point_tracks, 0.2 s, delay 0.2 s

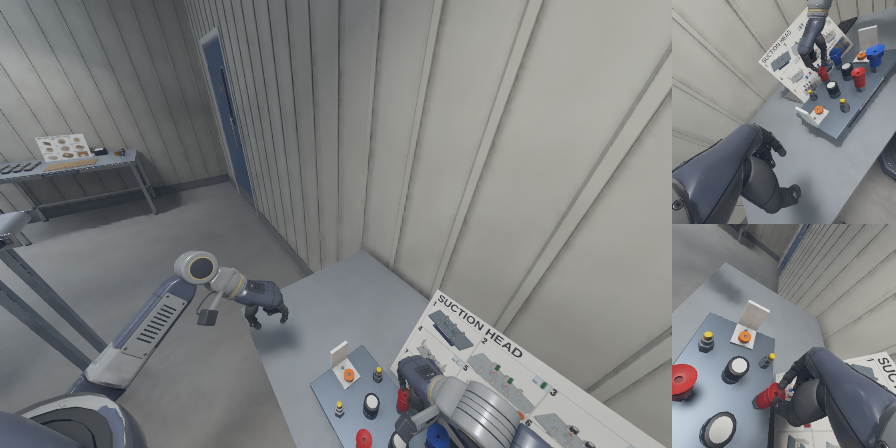R 163 389 516, 0 84 55, -26 -53 81, 4, tips 15 32 124, 16 60 125, 6 44 73, -10 41 66, -21 39 59. L -169 253 578, 0 84 54, -96 15 -23, 29, tips 15 -16 124, 15 -77 125, 6 -44 74, -10 -40 66, -21 -39 60. Base. Camera 766, 0 -84 -54
0: (416.4, 366.5, 0.451)
1: (408.6, 398.1, 0.506)
2: (403.1, 386.0, 0.526)
3: (0.015, 0.032, 0.124)
4: (0.016, 0.060, 0.125)
5: (0.006, 0.044, 0.073)
6: (-0.010, 0.041, 0.066)
7: (-0.021, 0.039, 0.059)
10: (261.3, 289.0, 0.514)
11: (259.7, 323.3, 0.573)
12: (279.4, 318.6, 0.584)
13: (0.015, -0.016, 0.124)
14: (0.015, -0.077, 0.125)
15: (0.006, -0.044, 0.074)
16: (-0.010, -0.040, 0.066)
17: (-0.021, -0.039, 0.060)
base: (0.000, 0.000, 0.000)

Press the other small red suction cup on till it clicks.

0: (414.7, 370.6, 0.459)
1: (407.8, 401.9, 0.513)
2: (402.4, 390.1, 0.533)
3: (0.015, 0.033, 0.124)
4: (0.015, 0.061, 0.125)
5: (0.006, 0.044, 0.072)
6: (-0.010, 0.040, 0.065)
10: (261.4, 289.2, 0.514)
11: (259.8, 323.5, 0.572)
12: (279.4, 318.8, 0.584)
14: (0.015, -0.078, 0.125)
15: (0.006, -0.043, 0.074)
